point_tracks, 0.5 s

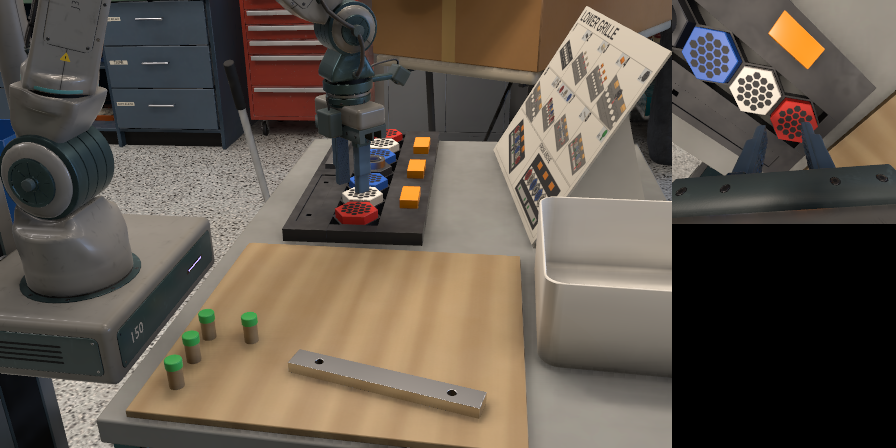R 24 -66 1061, 5 91 42, 57 32 -76, 38. Camera 1276, -5 -91 -41
0: (347.5, 99.8, 1.011)
1: (340.1, 173.6, 1.083)
2: (362.9, 184.2, 1.039)

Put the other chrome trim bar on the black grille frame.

0: (354.3, 124.7, 0.896)
1: (351.3, 204.5, 0.971)
2: (364.9, 220.6, 0.920)
